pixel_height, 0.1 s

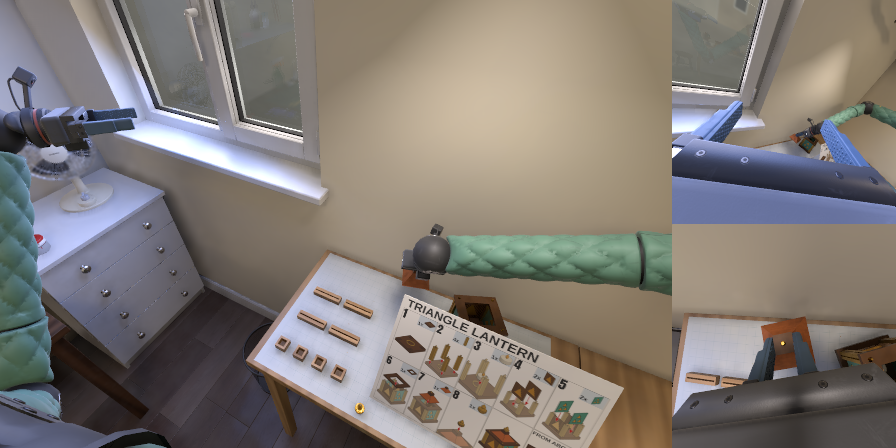R 242 703 585, 10 85 52, 98 0 -19, 25. L -413 260 598, 89 7 45, 46 -19 -87, 110. Base. Camera 868, 0 67 74, 100 0 0

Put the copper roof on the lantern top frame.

R426272190500497500498 L127117608500500500500
